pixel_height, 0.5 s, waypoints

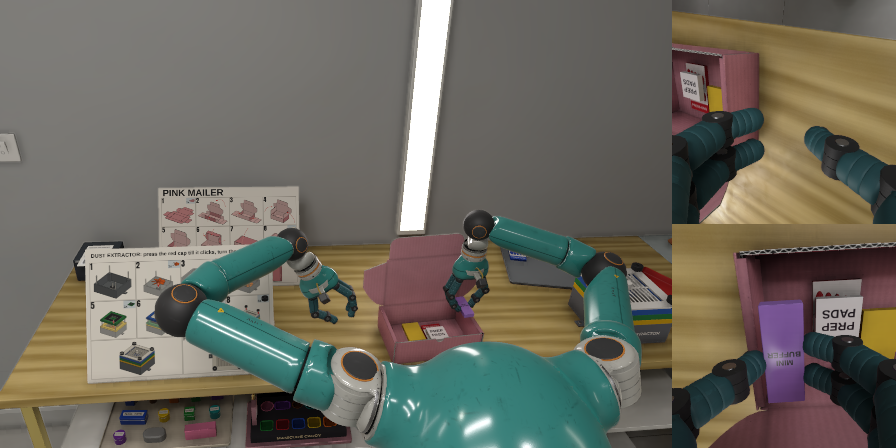R 353 824 1113, 0 100 4, -98 1 -18, 22, tips 0 -20 145, 12 19 146, -12 19 146. L 34 795 1021, 49 87 10, -85 50 -17, 26, tips 0 22 145, 12 -21 146, -12 -21 146. Base. Camera 944, 1 48 88, 100 -3 0

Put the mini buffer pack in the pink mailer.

R416302108500500501485t500506498i500494498m500495499 L340312150500500500500t500500500i500501499m500500500 B500500500
